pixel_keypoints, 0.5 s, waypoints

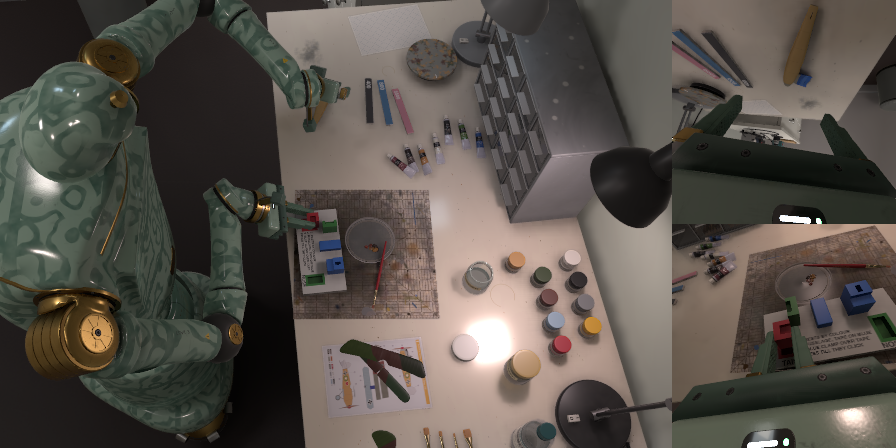R -63 -11 1460, 79 18 58, 12 90 -43, 21. L -31 -333 1555, 19 -25 95, -95 -29 11, 110. Base. Camera 1354, 3 -44 -90

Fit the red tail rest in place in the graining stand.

R424476497469485494470496501 L474295500461280500512302499 B500500500
